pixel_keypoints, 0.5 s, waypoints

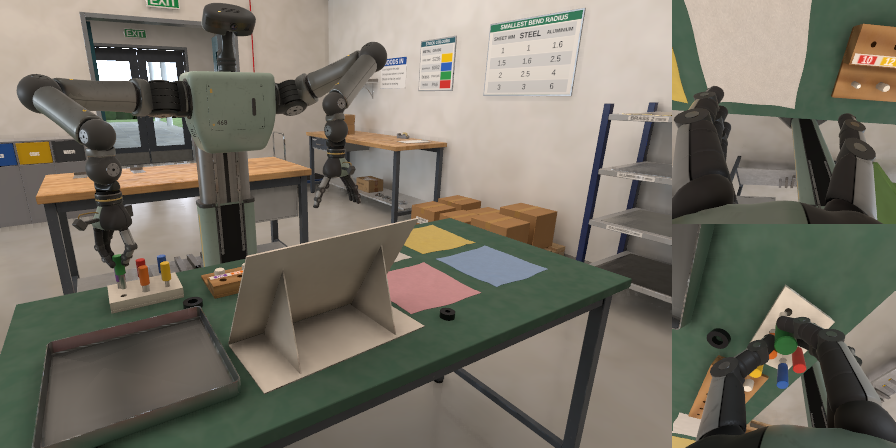R -556 90 1065, 1 96 30, -93 -10 36, 18, tips 0 -17 144, 23 1 145, 0 19 147, -23 78 145. L 1 -79 1398, 0 95 30, -86 15 -48, 126, tips 0 76 145, 23 -74 147, 0 -74 147, -23 -74 147. Base. Camera 537, 0 -95 -30

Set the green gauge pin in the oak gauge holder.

R285481470295550473289548469t500509497i500498499m500486495r500500500 L499411500480468500517460500 B500500500
